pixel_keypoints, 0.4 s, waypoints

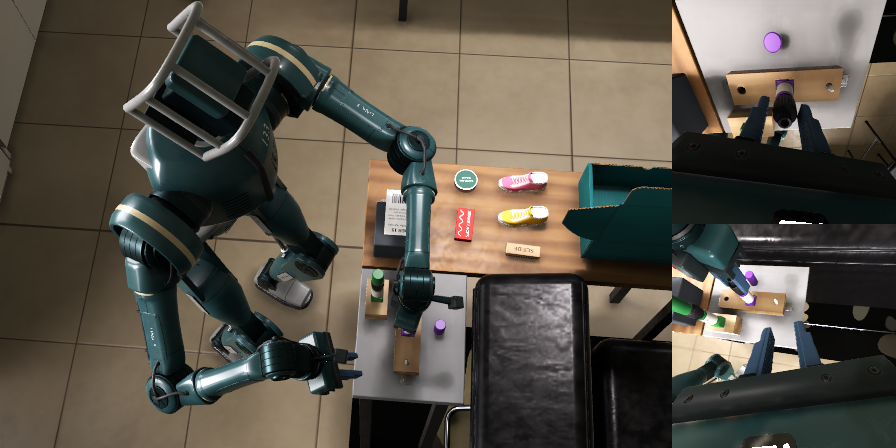R 33 281 1724, 66 17 74, 23 88 -41, 26. L 161 201 1856, 3 40 91, -36 86 -37, 37. Base. Camera 2691, -3 -41 -91

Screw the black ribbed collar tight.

R475705500 L575612500580655500566623500 B500500500
